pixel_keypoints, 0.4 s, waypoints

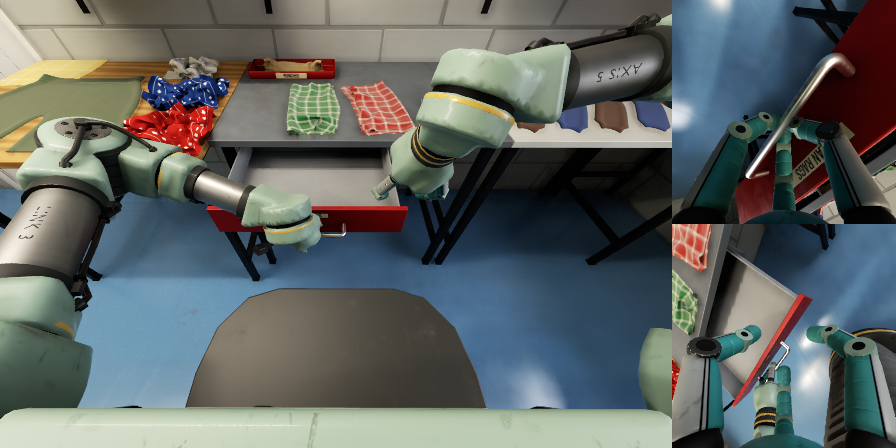R 123 -75 460, 0 15 99, -1 99 -15, 60, tips 0 -38 147, 32 19 147, -33 19 146. L -78 25 633, 0 15 99, -86 -50 7, 0, tips 0 6 146, 6 -4 145, -4 -3 145. Base. Head 0 52. Camera 1205, 0 -62 -79

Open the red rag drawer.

R588397499564405500566471499i500500500m500500500 L462505502461507503476520500t500477484i475515479m524515479 B500500500
